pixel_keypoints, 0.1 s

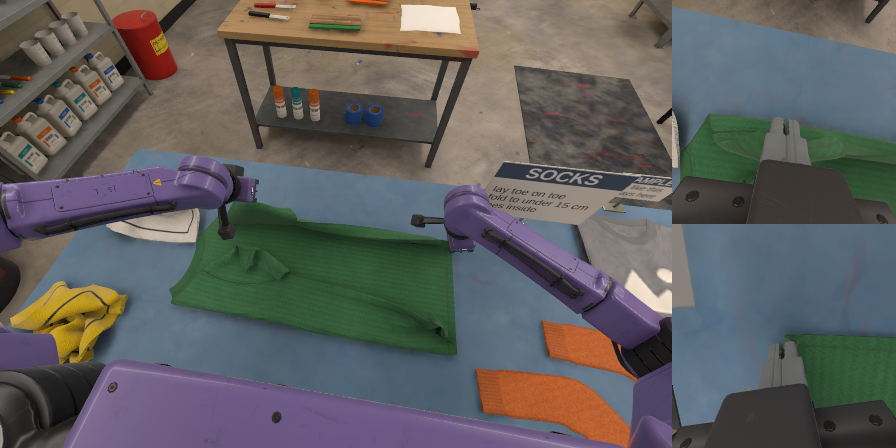R 295 43 732, 26 32 91, 0 94 -34, 4. L -204 -79 694, 9 -6 99, 99 13 -8, 4. Base. Head 9 57. Camera 1543, 0 -54 -84

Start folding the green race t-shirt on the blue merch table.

R624511495616527497616536501 L388470498418472498405469499 B500500500 E500500
